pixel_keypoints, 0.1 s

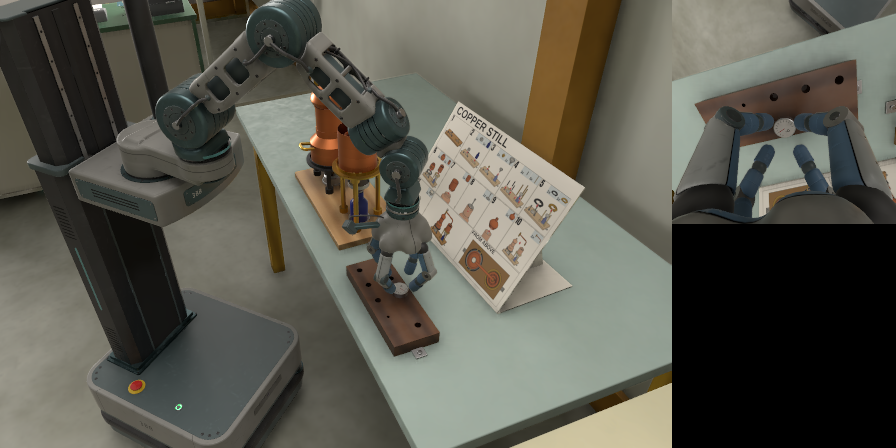R 127 104 1090, 4 80 60, 64 -48 60, 45, tips 0 -32 157, 31 0 157, 0 32 157, -32 0 157. Base. Camera 1534, -4 -80 -60

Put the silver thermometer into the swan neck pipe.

R563517512553599513570575509t500502500i498500500m500498500r502500500 B500500500
